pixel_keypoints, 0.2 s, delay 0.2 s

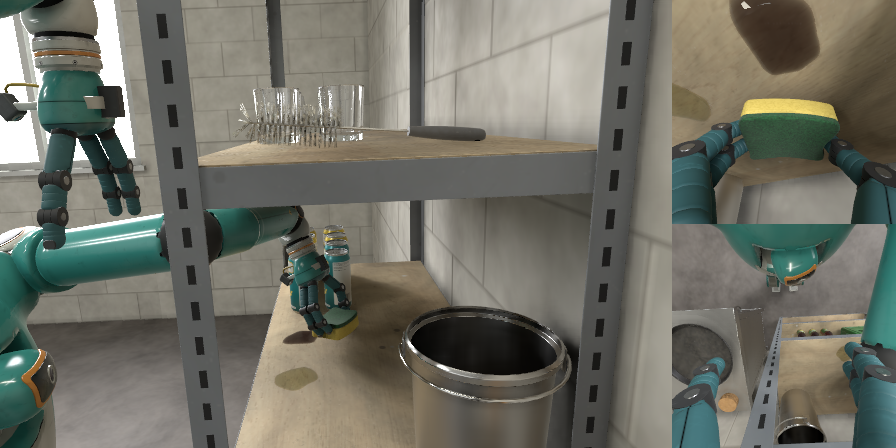R -259 -9 488, 4 97 23, -2 -23 97, 126, tips 0 -75 146, 12 74 147, -12 74 147. L -3 198 948, 43 90 -3, 52 -22 83, 77, tips 0 49 146, 12 -45 147, -12 -44 147. Camera 461, -4 -97 -22

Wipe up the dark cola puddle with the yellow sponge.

L451555551482620545460641564t500496500i500503500m500503500
